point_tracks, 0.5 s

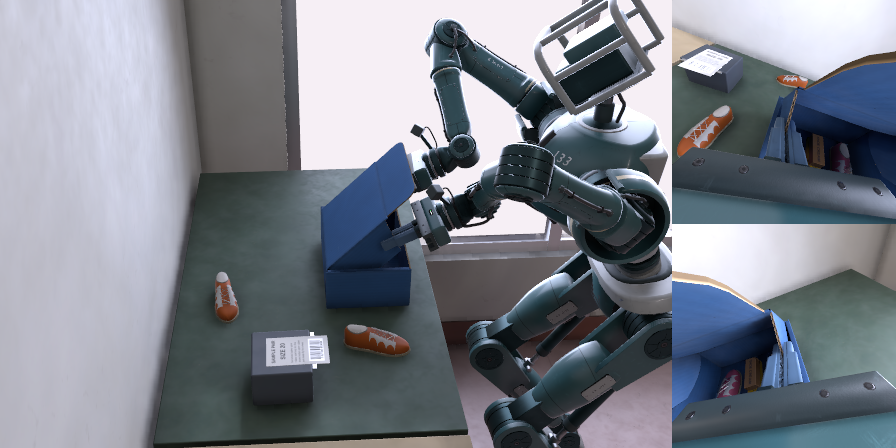R 95 -84 1830, -90 37 22, 2 -47 88, 2. L 104 38 1644, -90 42 16, -14 -60 79, 2. Base. Camera 1073, 0 -84 -54
0: (426.3, 165.6, 1.804)
1: (377.1, 188.1, 1.821)
2: (376.9, 183.9, 1.840)
10: (440.5, 216.9, 1.625)
11: (385.2, 238.1, 1.652)
12: (387.3, 244.9, 1.635)
base: (0.000, 0.000, 0.000)

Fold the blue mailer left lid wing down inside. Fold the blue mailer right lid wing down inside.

0: (430.4, 175.4, 1.816)
1: (379.8, 193.6, 1.828)
2: (379.5, 189.8, 1.846)
10: (444.4, 226.2, 1.640)
11: (388.0, 243.6, 1.662)
12: (389.8, 249.8, 1.646)
